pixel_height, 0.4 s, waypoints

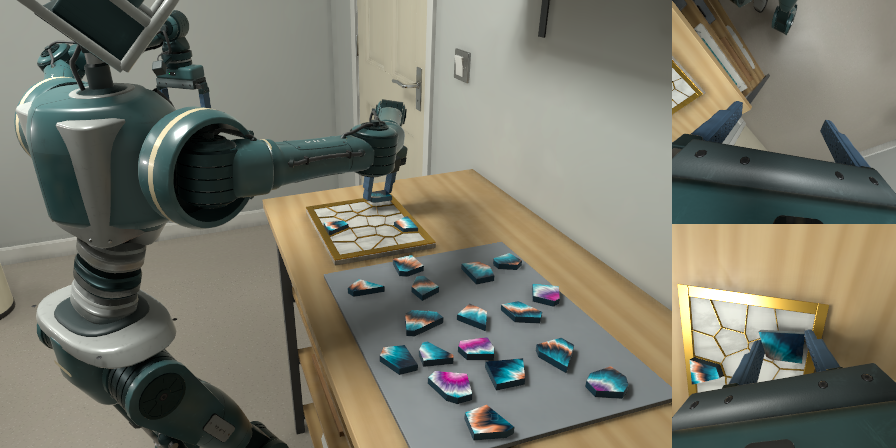R 82 560 1292, -13 98 17, 81 1 59, 57. L -375 361 1330, 0 100 0, -89 0 46, 110. Base. Camera 619, -2 45 89, 100 4 0

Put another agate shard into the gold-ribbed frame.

R379188053501509499498 L186115258 B500500500
